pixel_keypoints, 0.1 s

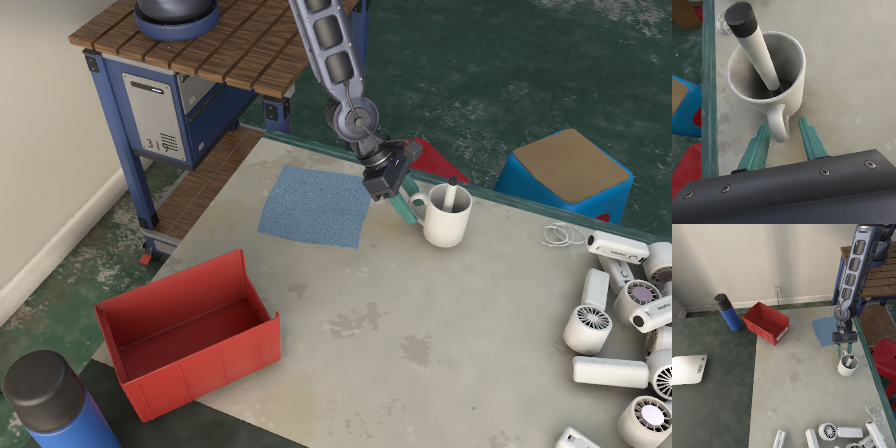R 147 -29 1156, 54 71 45, -37 68 -63, 40. Camera 873, 1 -68 -73

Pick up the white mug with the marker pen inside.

R546408502582463502573495502
